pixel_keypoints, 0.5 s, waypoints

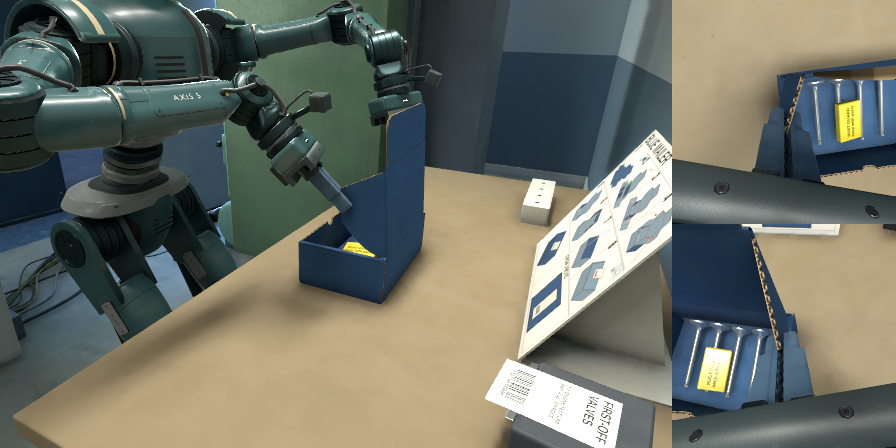R 10 -33 701, 68 71 20, -10 36 -93, 3. L 140 -130 896, 23 96 17, -72 28 -64, 3. Base. Camera 1210, 2 -92 -39

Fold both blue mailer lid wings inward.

R454389590507464541500472540 L535320494557409489561404500
